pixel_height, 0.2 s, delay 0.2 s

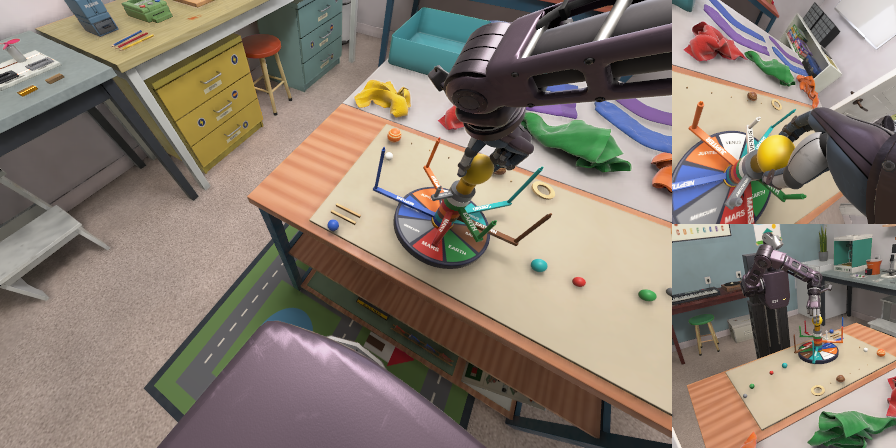R 242 312 310, 0 100 0, 95 0 30, 44, tips 13 10 105, 20 67 105, 5 67 106, -8 35 47, -18 35 43. Base. Camera 515, 0 85 53, 100 0 0

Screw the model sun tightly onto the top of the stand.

R477166202499554500499t500499500i500501500m500501500r500500500l500499501 B500500500
